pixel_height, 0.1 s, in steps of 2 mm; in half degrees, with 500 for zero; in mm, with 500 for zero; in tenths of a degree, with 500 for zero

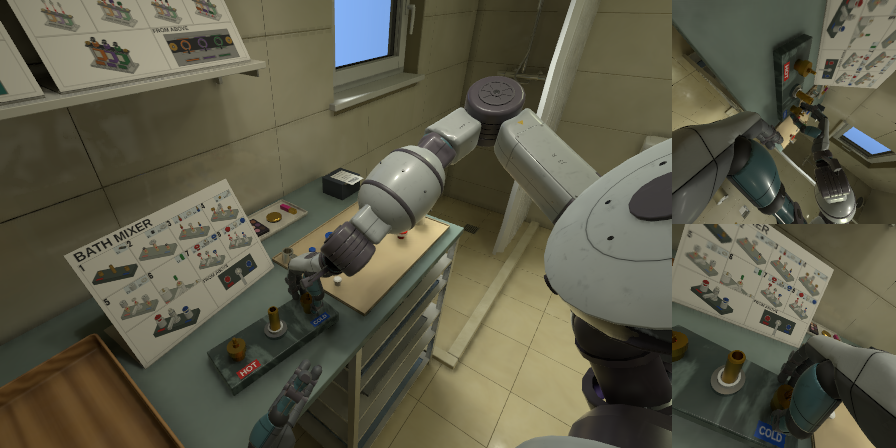R -82 634 605, -5 100 -1, -62 -2 79, 45, tips 21 24 153, 33 89 154, 9 90 154. L -59 532 334, 51 -52 68, 4 -78 -63, 119, tips 21 14 152, 30 -130 154, 6 -130 154. Base. Camera 1504, -1 56 83, 100 1 0

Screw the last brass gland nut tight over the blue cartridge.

R307299436499449500499t500501500i500500500m500500500 L304375486500500500500t500500500 B500500500
